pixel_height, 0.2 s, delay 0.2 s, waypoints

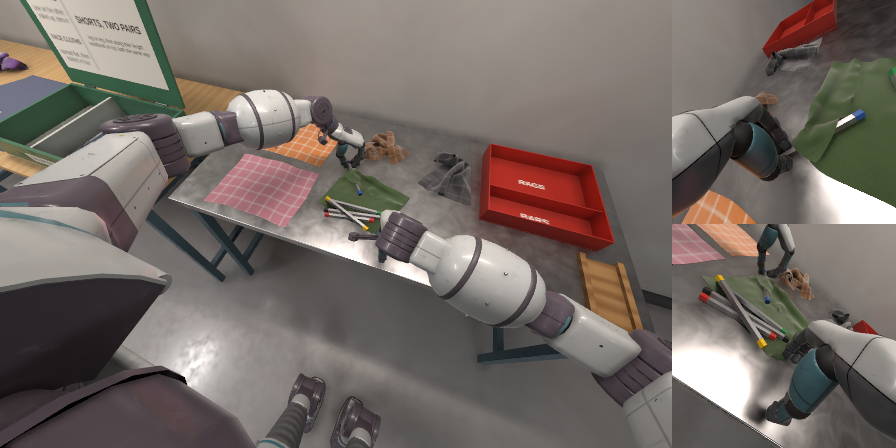R 151 650 351, 4 100 -3, 26 2 97, 90, tips 21 3 153, 30 113 155, 6 113 154. L 54 649 694, 0 100 -1, -97 0 -24, 9, tips 21 -43 152, 30 -72 154, 6 -73 154. Base. Head 24 57. Camera 671, 0 84 54, 100 0 0

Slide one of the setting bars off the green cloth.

R384241020499498500499t500500500i500499501 L346157022500500500491t501496499i500503499m500501500 B500500500 E500500
